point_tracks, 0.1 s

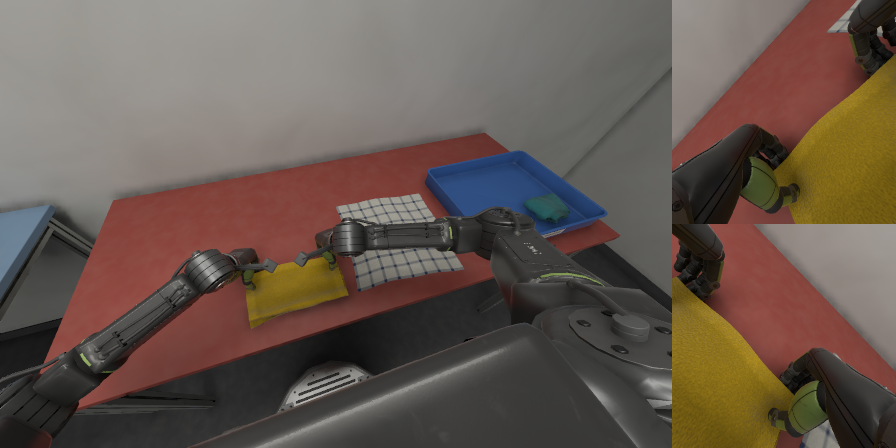R -25 104 673, 4 69 72, -44 -64 63, 25, tips 14 19 124, 21 58 126, 4 58 126, -12 62 121, -28 59 109. L -228 148 638, 0 70 71, 11 71 -70, 26, tips 15 -19 124, 21 -62 125, 4 -58 125, -13 -55 122, -27 -60 109. Base. Camera 610, 0 -62 -78
0: (323.3, 231.5, 0.586)
1: (329.6, 264.3, 0.659)
2: (323.2, 253.1, 0.687)
3: (0.014, 0.019, 0.124)
4: (0.021, 0.058, 0.126)
5: (0.004, 0.058, 0.126)
6: (-0.012, 0.062, 0.121)
7: (-0.028, 0.059, 0.109)
10: (240.2, 249.6, 0.552)
11: (251.8, 283.7, 0.622)
12: (254.2, 269.3, 0.654)
13: (0.015, -0.019, 0.124)
14: (0.021, -0.062, 0.125)
15: (0.004, -0.058, 0.125)
16: (-0.013, -0.055, 0.122)
17: (-0.027, -0.060, 0.109)
base: (0.000, 0.000, 0.000)

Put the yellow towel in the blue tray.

0: (323.7, 232.5, 0.587)
1: (329.4, 264.1, 0.663)
2: (324.1, 254.7, 0.686)
3: (0.015, 0.020, 0.124)
4: (0.021, 0.051, 0.125)
5: (0.004, 0.052, 0.125)
6: (-0.012, 0.058, 0.121)
7: (-0.028, 0.055, 0.109)
10: (240.3, 250.7, 0.554)
11: (252.1, 283.6, 0.626)
12: (254.1, 270.8, 0.654)
13: (0.015, -0.020, 0.124)
14: (0.021, -0.058, 0.125)
15: (0.004, -0.053, 0.125)
16: (-0.013, -0.049, 0.122)
17: (-0.027, -0.055, 0.109)
